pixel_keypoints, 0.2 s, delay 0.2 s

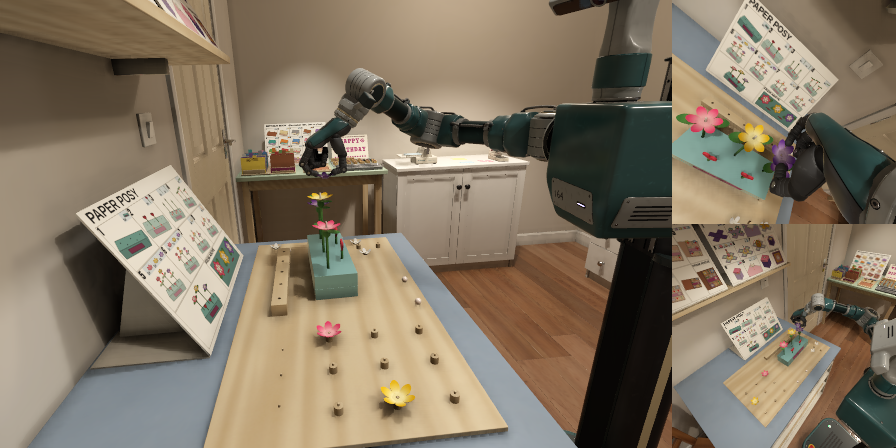R -27 -109 857, 4 95 32, -99 8 -11, 17, tips 17 24 106, 17 67 107, 6 43 70, -10 40 63, -21 39 57. Base. Camera 404, -3 -95 -32

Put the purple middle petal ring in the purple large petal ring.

R478367559486440556475441557t500500500i500500500m500500500r500500501l500500500
